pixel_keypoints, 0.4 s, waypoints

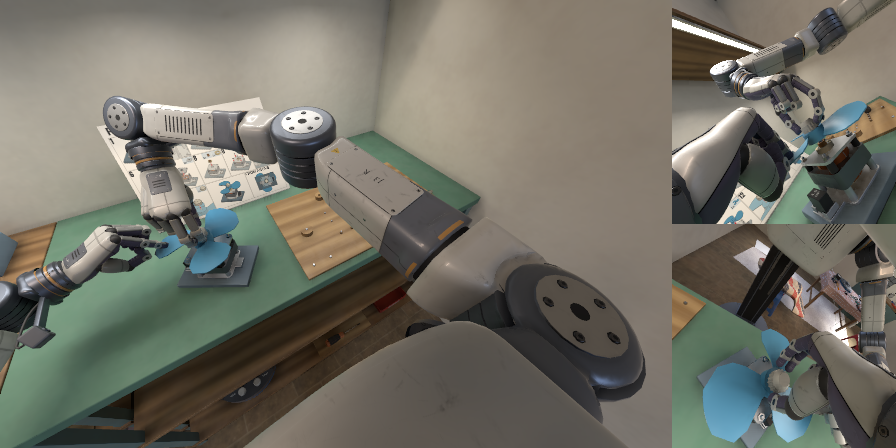R -301 14 488, 0 69 73, 40 67 -63, 38, tips 14 20 124, 24 73 125, 6 74 126, -10 40 62, -22 40 56. L -379 46 488, 56 -4 82, -39 87 31, 0, tips 21 -44 81, 17 -47 124, 6 -44 75, -10 -40 66, -22 -39 60. Base. Camera 510, 0 -69 -73

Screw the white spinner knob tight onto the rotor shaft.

R331441501360497495363519507t501500500i500500500m500499500r500500503l500500502 L244542503326537503327525503t500500500i501504499m500500501r500500501l500500500
